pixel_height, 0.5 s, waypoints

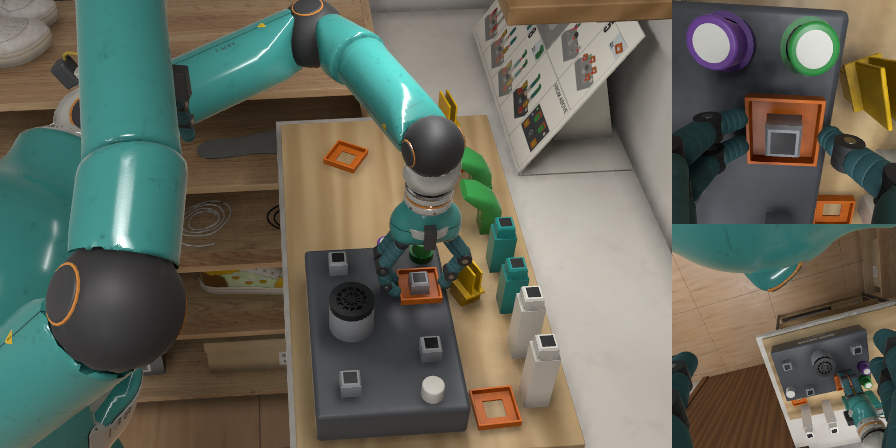R -181 629 699, 0 100 0, 14 0 99, 126, tips 0 -75 146, 12 74 147, -12 74 147. L 110 942 833, -1 100 -1, 100 1 7, 50, tips 0 34 145, 12 -34 147, -12 -34 147. Base. Camera 1030, 0 71 71, 100 0 0

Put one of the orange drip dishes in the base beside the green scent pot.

R157174401 L419279087500500500515t500508500i500493500m500492500
